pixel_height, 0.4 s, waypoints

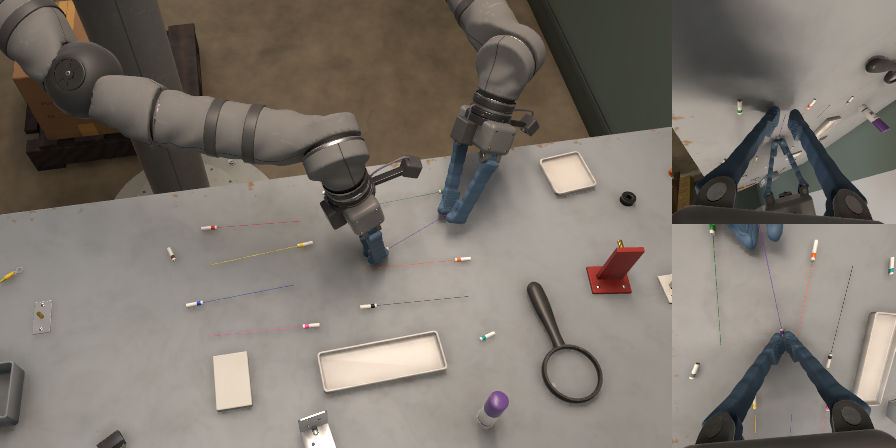R 63 912 504, 27 96 -8, 42 -19 -89, 0. L 189 896 569, -26 79 -55, 33 -46 -82, 14. Camera 926, 0 85 52, 100 0 0

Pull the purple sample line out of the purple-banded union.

R374251013500500500500 L452210030500500500486
